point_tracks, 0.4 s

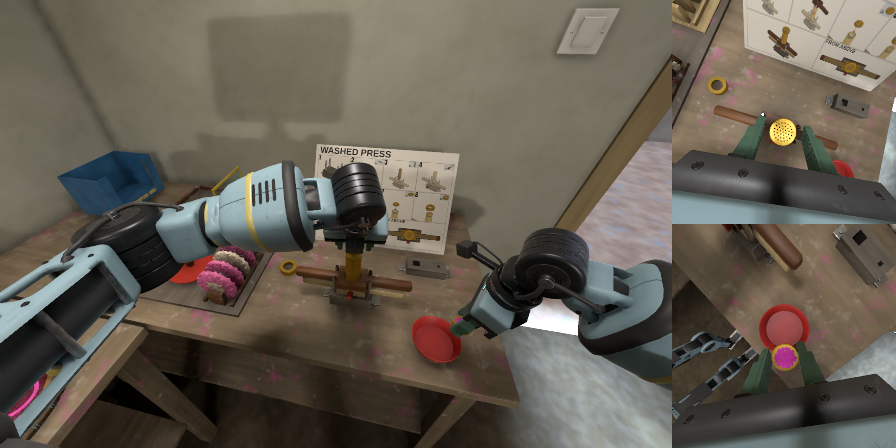R 238 185 487, -20 65 73, 65 -47 59, 35. L 40 44 552, 5 40 92, 100 5 -7, 50. Base. Camera 1369, 0 -78 -63
0: (504.0, 291.9, 0.398)
1: (455.4, 331.0, 0.470)
2: (465.8, 310.7, 0.503)
10: (354.9, 220.6, 0.443)
11: (369.8, 244.4, 0.550)
12: (337.3, 242.6, 0.555)
base: (0.000, 0.000, 0.000)

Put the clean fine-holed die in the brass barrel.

0: (504.1, 291.8, 0.398)
1: (456.8, 328.5, 0.474)
2: (464.7, 312.9, 0.499)
10: (351.1, 203.2, 0.429)
11: (371.2, 232.3, 0.535)
12: (329.2, 232.2, 0.539)
